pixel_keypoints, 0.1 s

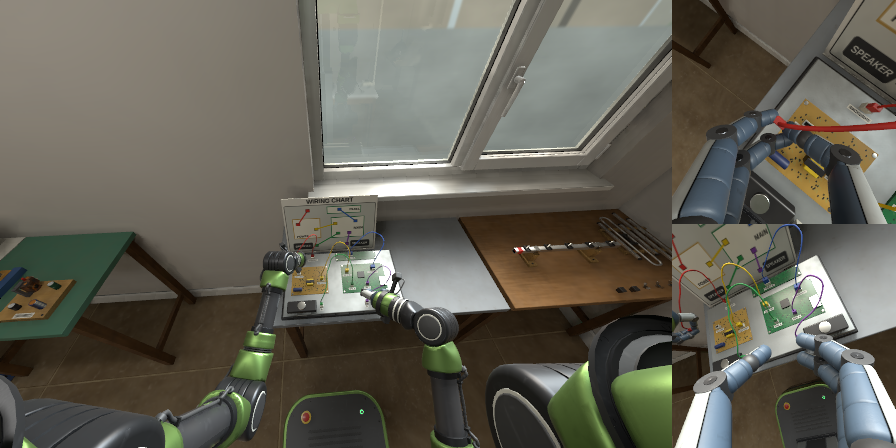R 126 217 698, -9 8 99, 96 26 7, 27, tips 0 -23 146, 12 22 146, -12 21 147. L -188 185 909, -32 42 85, 79 -38 48, 0, tips 0 7 142, 12 -15 148, -12 4 141. Base. Camera 1668, 0 -67 -74

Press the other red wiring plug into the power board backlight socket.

R553619498531599498548607499t500500500i500500500m500500500 L468560511464569510460573510t500476485i500529486m500511493 B500500500
